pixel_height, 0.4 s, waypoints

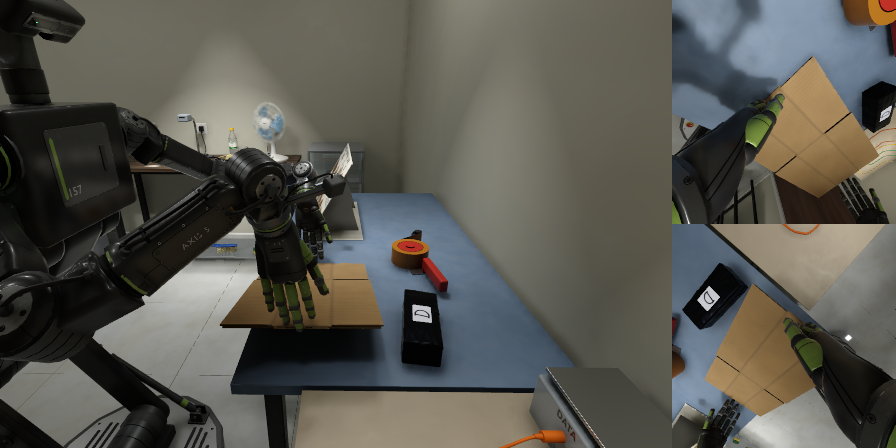R -63 301 574, 8 50 86, 12 85 -51, 32, tips 55 104 74, 27 141 100, 5 160 93, -18 145 97, -40 122 86. L -66 383 895, 0 12 -99, -14 -98 -12, 29, tips 55 -104 74, 26 -140 102, 5 -157 97, -18 -144 97, -40 -124 84. Base. Camera 498, 0 37 93, 100 0 0

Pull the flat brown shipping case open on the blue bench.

R302236228481502501487t500500501i500502497m499484518r500499501l499502497 L308243112492502501491t500501501i500496495m498511511r500500501l500499499 B500499500
